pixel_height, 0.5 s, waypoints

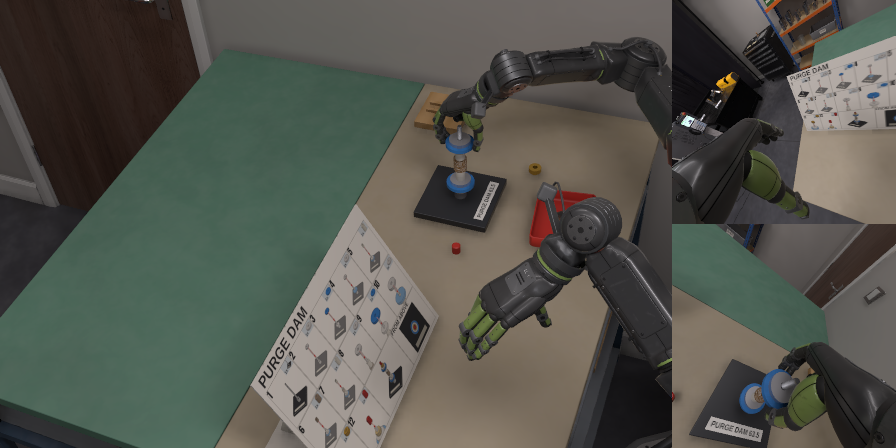R 120 1286 1510, 0 100 0, -84 0 54, 56, tips 15 8 125, 24 80 126, 6 80 126, -10 42 56, -22 41 51. L 131 1095 861, 0 100 0, 98 0 21, 96, tips 15 12 123, 21 -106 124, 4 -106 125, -13 -107 122, -28 -104 102. Base. Camera 1459, -7 70 71, 99 10 0

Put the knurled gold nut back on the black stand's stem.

R461116233500500500509t499498500i500507500m500508500r500498506l501498507 L505329364 B500500500
